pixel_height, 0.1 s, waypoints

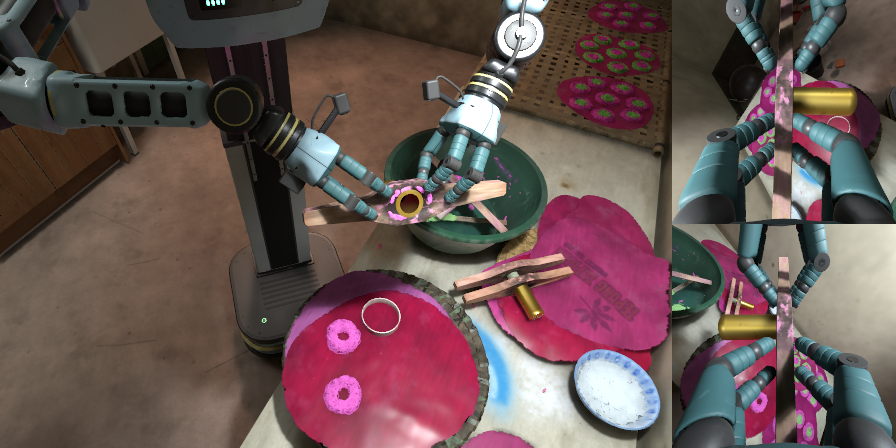R 49 444 406, 79 57 -20, 20 -56 -81, 20, tips 18 -17 131, 19 19 130, -19 20 131, -19 -17 131. L 143 446 428, -45 67 -59, -22 56 80, 10, tips 19 13 129, 19 -13 130, -19 -14 130, -19 13 130. Camera 917, 0 78 63, 100 1 0

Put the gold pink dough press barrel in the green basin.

R365193479500500499529t500484500i500516500m500515500r500482499 L436186471500500500490t500464472i500549450m500549451r500453452
